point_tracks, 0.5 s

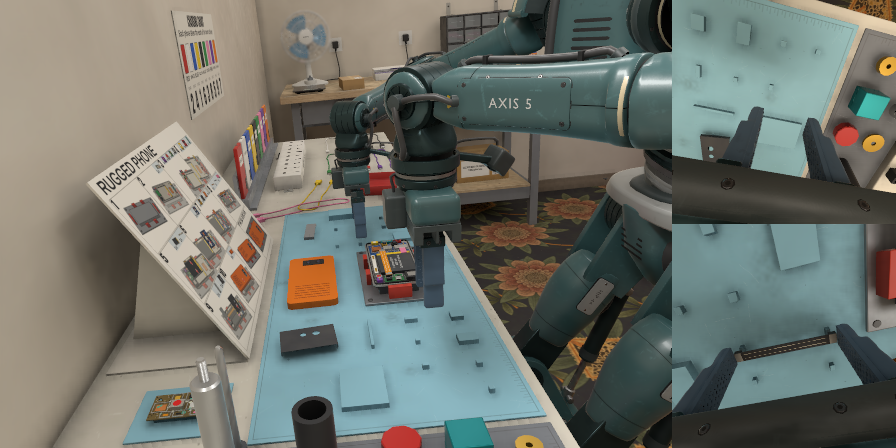R 46 -4 1069, 10 93 35, 3 35 -94, 98. L 104 69 598, 9 93 35, 3 35 -94, 40. Base. Camera 408, -9 -93 -35
0: (353.0, 162.7, 1.027)
1: (356.1, 211.3, 1.125)
2: (360.3, 231.6, 1.014)
10: (424.7, 181.6, 0.556)
11: (433.5, 297.3, 0.570)
12: (423.1, 272.8, 0.626)
base: (0.000, 0.000, 0.000)

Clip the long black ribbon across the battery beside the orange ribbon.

0: (368.2, 157.0, 0.923)
1: (370.2, 211.3, 1.019)
2: (376.4, 233.5, 0.910)
10: (424.6, 181.8, 0.556)
11: (433.4, 297.5, 0.570)
12: (423.0, 273.0, 0.626)
